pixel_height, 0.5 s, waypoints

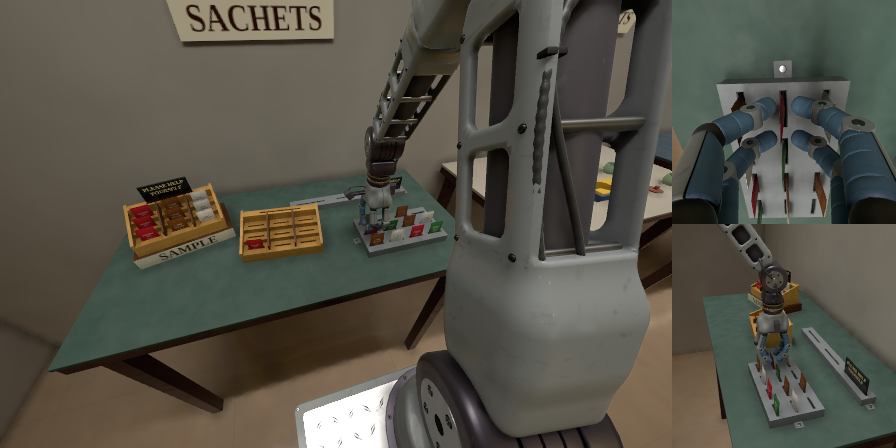R 109 462 501, 0 100 0, -27 0 96, 13, tips 18 -14 146, 18 15 146, -18 14 146, -18 -15 146. Camera 527, 0 68 74, 100 0 0

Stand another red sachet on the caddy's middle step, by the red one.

R371222068500500500487t500508500i500492500m500491500r500509500
